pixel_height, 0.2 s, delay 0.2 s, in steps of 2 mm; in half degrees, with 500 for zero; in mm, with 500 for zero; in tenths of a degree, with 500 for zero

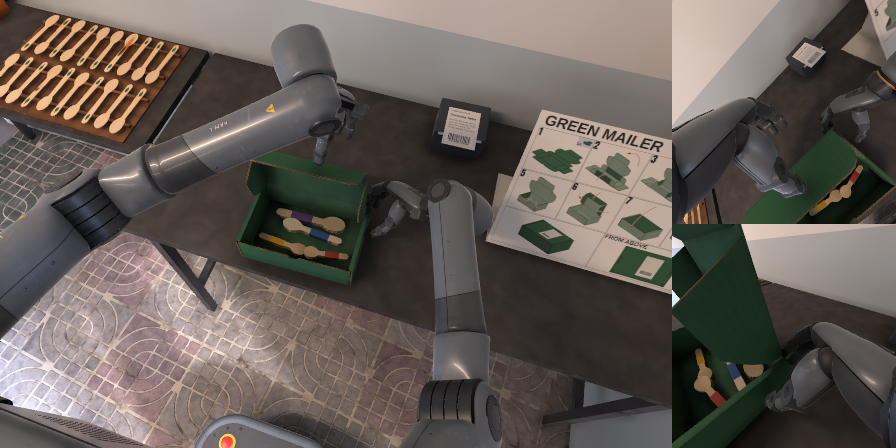R 79 816 454, -62 77 -16, -24 0 97, 56, tips 16 10 124, 27 82 125, 6 83 125, -16 83 121. L -4 616 489, -12 96 -24, -43 -27 -86, 80, tips 17 1 123, 28 -94 125, 6 -95 125, -17 -95 121. Base. Camera 1659, 0 88 47, 100 0 0

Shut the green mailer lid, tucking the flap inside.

R370215422500500500501t500500500i500500500r500500500 L331143521501500500501t500500500i500500500m500500500r500500500 B500500500
